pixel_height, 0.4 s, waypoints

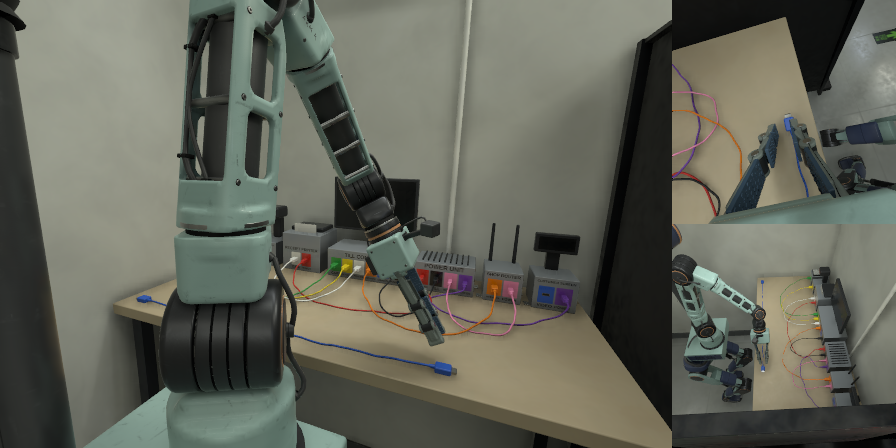R 176 289 537, 47 87 -17, -36 1 -93, 23. Base. Camera 363, 0 19 98, 100 -2 0

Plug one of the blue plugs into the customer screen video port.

R434333069499502500499
